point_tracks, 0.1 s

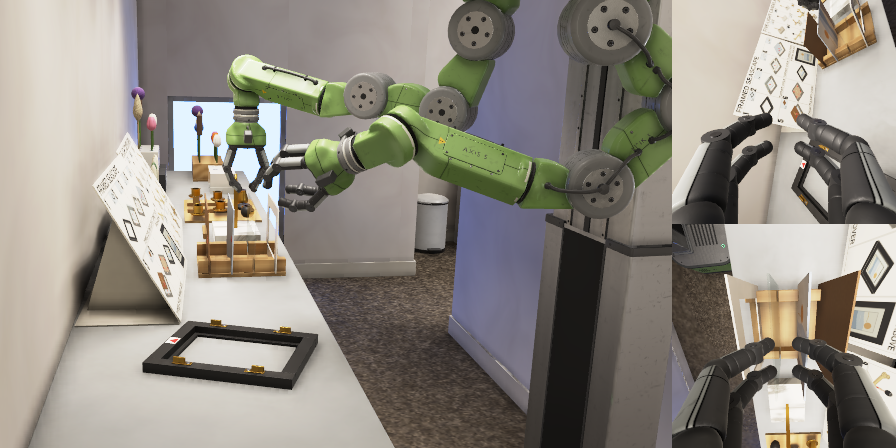R -212 -91 1739, -4 97 22, -98 1 -20, 18, tips 18 -17 146, 18 17 147, -18 17 147, -18 -17 147. L -96 -66 1288, -77 27 58, 57 70 43, 26, tips 18 21 147, 18 -21 147, -18 -21 147, -18 21 147. Base. Camera 510, 4 -97 -23
0: (245.1, 133.0, 1.712)
1: (252.9, 184.1, 1.742)
2: (236.4, 184.1, 1.735)
3: (0.018, -0.017, 0.146)
4: (0.018, 0.017, 0.147)
5: (-0.018, 0.017, 0.147)
6: (-0.018, -0.017, 0.147)
10: (333.0, 162.7, 1.219)
11: (288.0, 194.4, 1.298)
12: (272.1, 175.3, 1.278)
13: (0.018, 0.021, 0.147)
14: (0.018, -0.021, 0.147)
15: (-0.018, -0.021, 0.147)
16: (-0.018, 0.021, 0.147)
base: (0.000, 0.000, 0.000)

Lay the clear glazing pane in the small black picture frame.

0: (248.8, 135.9, 1.719)
1: (256.5, 186.8, 1.750)
2: (240.1, 186.8, 1.742)
10: (333.0, 162.7, 1.219)
11: (288.0, 194.4, 1.298)
12: (272.0, 175.2, 1.278)
